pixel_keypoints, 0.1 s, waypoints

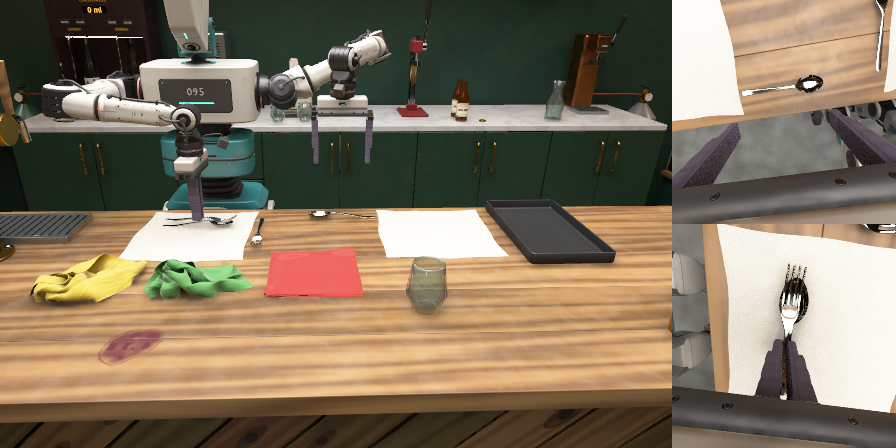R -369 -25 1317, -1 92 40, -4 40 -92, 7. L 16 -179 1348, 0 92 40, -100 1 -3, 128. Base. Camera 1463, 1 -91 -40

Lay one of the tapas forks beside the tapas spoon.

R357419499363482496360486502 B500500500
